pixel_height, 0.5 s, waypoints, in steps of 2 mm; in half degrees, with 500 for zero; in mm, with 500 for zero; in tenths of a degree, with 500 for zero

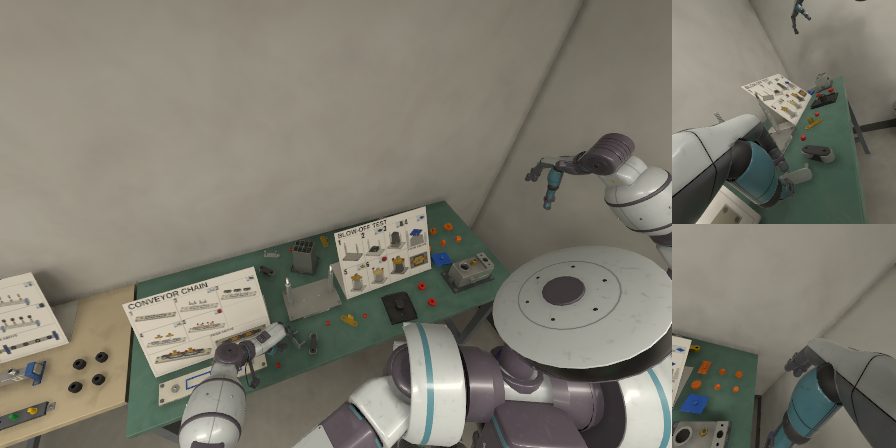R 696 671 793, 0 100 0, 6 0 100, 119, tips 21 -14 152, 30 130 154, 6 130 155. L -168 1105 448, 29 93 24, -56 36 -75, 3, tips 22 -41 153, 24 -75 155, 9 -55 93. Base. Camera 2012, 1 73 68, 100 -1 0

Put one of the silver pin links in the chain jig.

R538189670 L292336447470502531501t500501501i500499500m500500499 B500500500
